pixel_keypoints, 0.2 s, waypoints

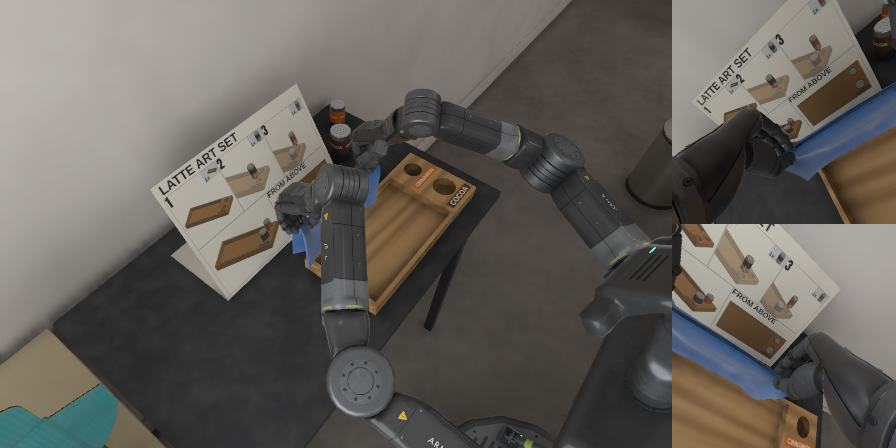R 67 -130 1095, -1 61 79, -77 -51 38, 3, tips 15 35 125, 21 53 126, 4 53 126, -12 47 121, -27 49 110. L -64 -4 999, -1 61 79, 77 51 -38, 0, tips 17 -36 124, 21 -53 126, 3 -50 126, -12 -47 122, -28 -49 110. Base. Camera 959, 1 -61 -79

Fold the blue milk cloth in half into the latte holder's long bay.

R533350502532414503526409501t501517494i499492497m500496498r500500500l500501500 L466435502471497502465493500t499490497i500507498m501503498r500500500l500500500 B500500500
